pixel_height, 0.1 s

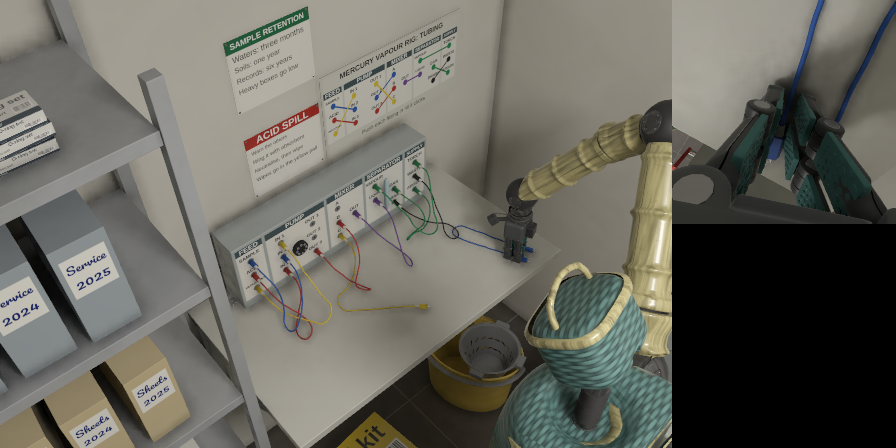R 412 1520 1360, 1 100 -2, 52 1 85, 13. Base. Camera 1539, -5 71 71, 100 7 0

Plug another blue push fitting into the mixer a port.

R513249032500500500487 B500500500
